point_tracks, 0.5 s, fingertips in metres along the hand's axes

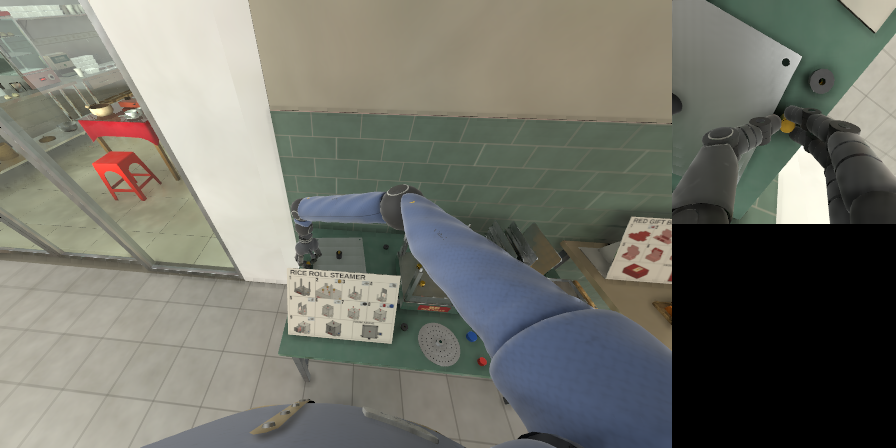R -135 195 1137, 0 70 71, -91 29 -28, 6, tips 0 -15 176, 15 10 177, -15 18 178. Base. Camera 979, 0 -70 -72
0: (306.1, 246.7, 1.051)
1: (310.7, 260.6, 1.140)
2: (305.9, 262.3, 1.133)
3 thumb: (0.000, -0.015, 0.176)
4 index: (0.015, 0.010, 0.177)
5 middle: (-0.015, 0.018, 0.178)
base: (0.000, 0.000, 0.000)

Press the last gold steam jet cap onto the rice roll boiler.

0: (317.2, 241.3, 1.004)
1: (320.5, 256.6, 1.091)
2: (316.6, 257.9, 1.086)
3 thumb: (0.000, 0.002, 0.168)
4 index: (0.015, 0.000, 0.173)
5 middle: (-0.015, 0.000, 0.171)
